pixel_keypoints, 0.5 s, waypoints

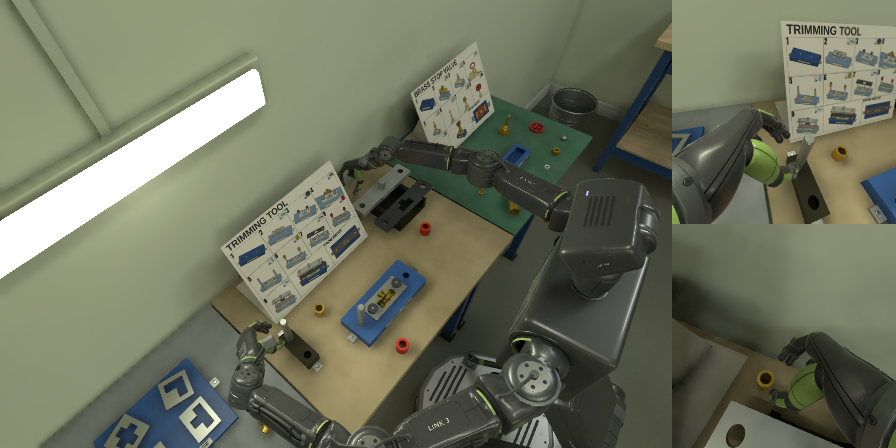R 44 -127 1445, -19 79 58, -73 -50 45, 46, tips 15 16 124, 24 77 125, 6 77 125, -10 40 66, -21 39 60. L -164 291 1074, 48 7 87, 73 51 -45, 40, tips 15 -19 124, 23 -74 125, 7 -74 125, -10 -40 66, -21 -39 60. Base. Camera 1143, -6 -60 -79

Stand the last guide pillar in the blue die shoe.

R519399498517450500505439497t500500500i500499500m500501500r500500500l500500500 L422672548457671545442650543t500501500i500500500m500500500r500500499l500500500 B500500500
